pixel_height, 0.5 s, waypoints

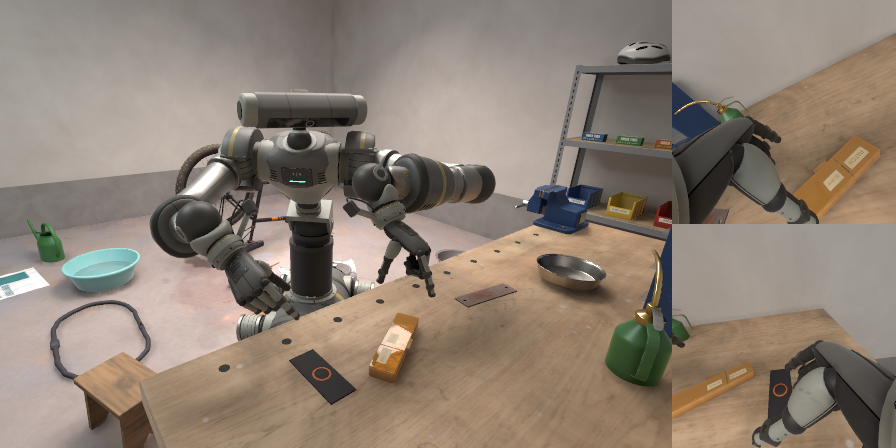R -70 335 554, 69 69 22, 28 3 -96, 51, tips 13 -4 105, 12 83 106, 6 36 62, -8 34 55, -18 33 50. L 133 331 604, -6 98 -20, -82 6 57, 61, tips 13 11 103, 13 -89 104, 5 -36 62, -8 -34 56, -19 -34 49. Camera 444, 1 34 94, 100 -2 0

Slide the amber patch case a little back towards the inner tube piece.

R288299109500500500501t500499500i501500500m500500500r500500500l500500499 L408260152487514498499t500500500i500500500m500499500r500500500l500500499
